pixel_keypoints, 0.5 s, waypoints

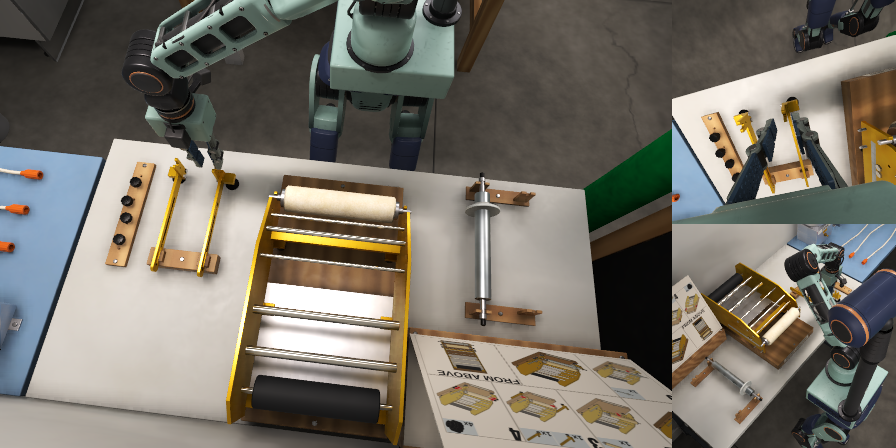R -270 -137 830, -2 33 94, 99 11 -2, 29. Base. Camera 871, 1 -33 -94

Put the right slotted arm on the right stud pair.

R364377573371417563389420563 B500500500
